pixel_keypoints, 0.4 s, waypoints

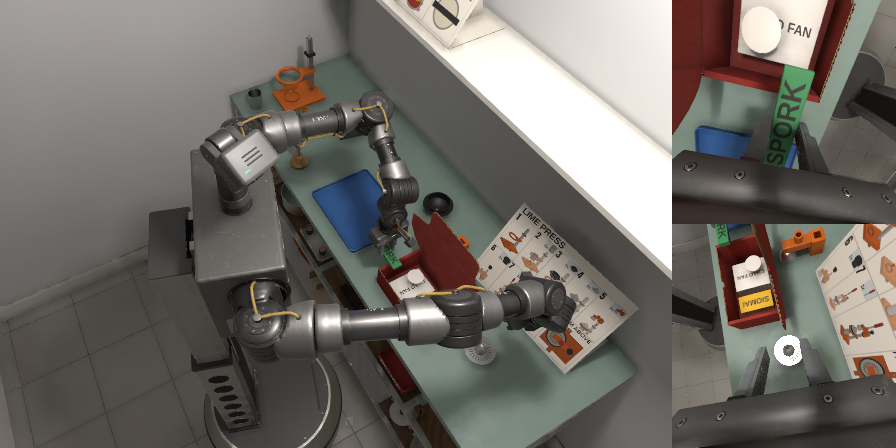R 445 231 1396, -24 16 96, 88 -39 28, 39. L 157 78 1667, 0 58 82, -87 40 -29, 30. Base. Camera 1531, 0 -58 -81

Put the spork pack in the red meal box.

R694629500 L579557465568593467579584466 B500500500
